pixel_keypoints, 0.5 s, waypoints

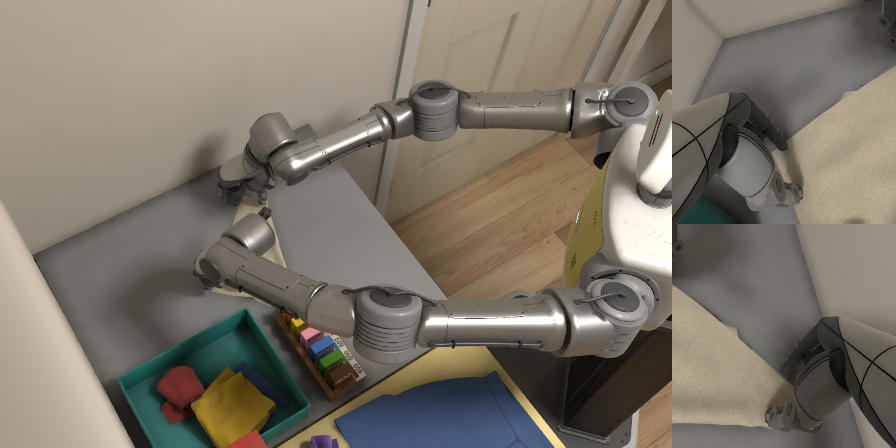R -196 -50 1759, 18 53 83, -98 2 20, 28, tips 13 19 134, 16 80 135, 7 47 80, -11 44 71. L -224 118 1653, 17 56 81, 96 9 -26, 28, tips 13 -19 134, 16 -80 136, 7 -47 80, -11 -44 71. Base. Camera 1504, 6 -52 -85

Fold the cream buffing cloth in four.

R390420500417467499393468500t500500500i500505501m500500500r500500500 L370541500400588500375585501t500500500i499493500m500500500r500500501 B500500500
